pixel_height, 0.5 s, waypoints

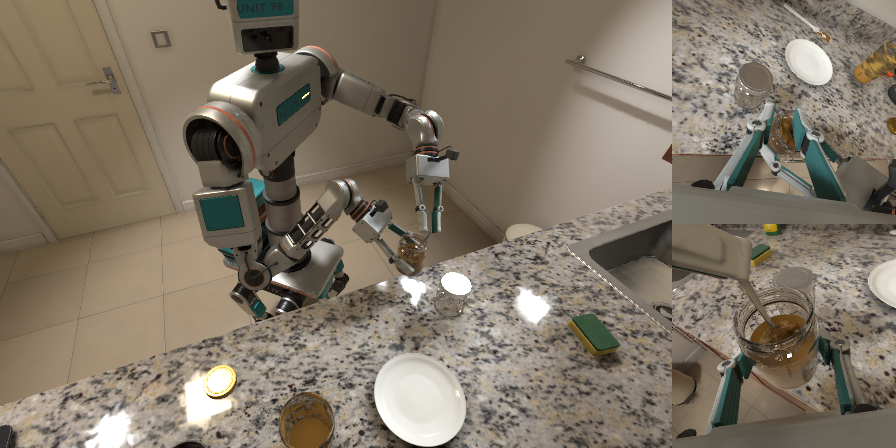R 208 717 662, 74 50 -44, -51 0 -86, 75. L 240 613 681, 1 65 -76, -95 -24 -21, 26. Camera 821, 0 67 75, 100 0 0

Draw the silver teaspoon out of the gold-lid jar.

R412257106500501500490 L429229201
